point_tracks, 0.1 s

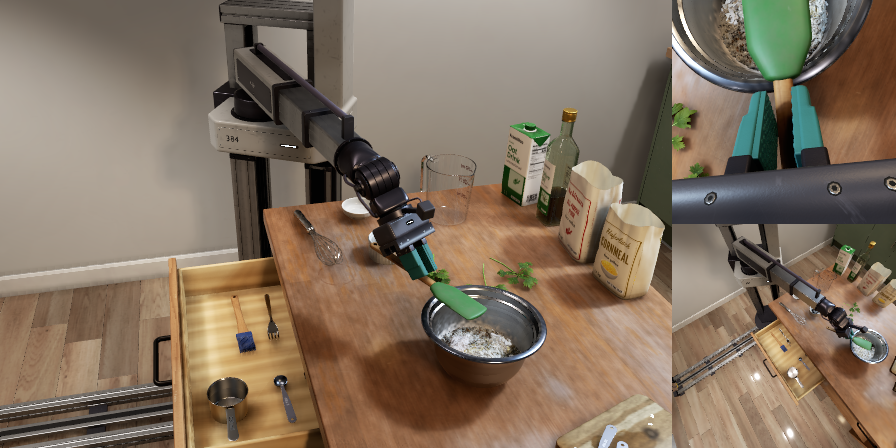R 157 82 1250, 45 89 -3, -73 34 -59, 15. Base. Camera 1009, 0 -86 -51
0: (391.7, 209.1, 1.254)
1: (427.6, 264.4, 1.260)
2: (414.9, 271.8, 1.239)
base: (0.000, 0.000, 0.000)

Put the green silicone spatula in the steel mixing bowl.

0: (407.7, 213.9, 1.240)
1: (441.5, 270.9, 1.245)
2: (434.6, 275.4, 1.233)
